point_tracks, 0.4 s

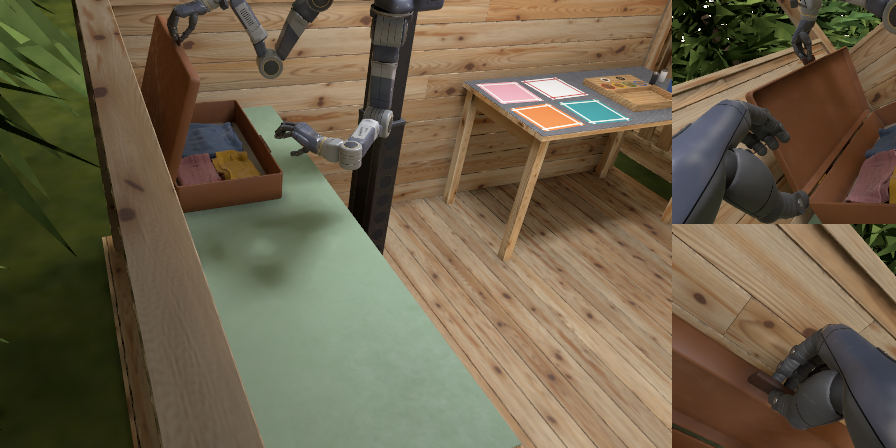R -537 -638 1970, -40 81 42, -83 -12 -54, 3, tips 16 38 123, 21 56 125, 4 56 125, -12 58 121, -27 52 109. L -149 -254 1800, -70 24 67, 47 86 19, 55, tips 15 -12 124, 21 -82 125, 4 -82 125, -12 -82 121, -27 -81 111. Base. Camera 1165, 9 -81 -58
0: (187.9, 2.0, 1.919)
1: (181.2, 37.3, 1.977)
2: (174.5, 35.3, 1.964)
3: (0.016, 0.038, 0.123)
4: (0.021, 0.056, 0.125)
5: (0.004, 0.056, 0.125)
6: (-0.012, 0.058, 0.121)
7: (-0.027, 0.052, 0.109)
10: (313.4, 128.4, 1.720)
11: (293.3, 152.5, 1.807)
12: (281.5, 131.1, 1.793)
13: (0.015, -0.012, 0.124)
14: (0.021, -0.082, 0.125)
15: (0.004, -0.082, 0.125)
16: (-0.012, -0.082, 0.121)
17: (-0.027, -0.081, 0.111)
base: (0.000, 0.000, 0.000)

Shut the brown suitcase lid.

0: (201.2, 7.8, 1.949)
1: (192.0, 42.1, 2.000)
2: (186.5, 40.1, 1.989)
3: (0.017, 0.053, 0.117)
4: (0.021, 0.048, 0.122)
5: (0.005, 0.053, 0.123)
6: (-0.012, 0.057, 0.121)
7: (-0.028, 0.053, 0.109)
10: (313.0, 128.2, 1.720)
11: (293.1, 152.4, 1.807)
12: (281.2, 131.0, 1.793)
13: (0.015, -0.011, 0.124)
16: (-0.013, -0.082, 0.122)
17: (-0.027, -0.084, 0.109)
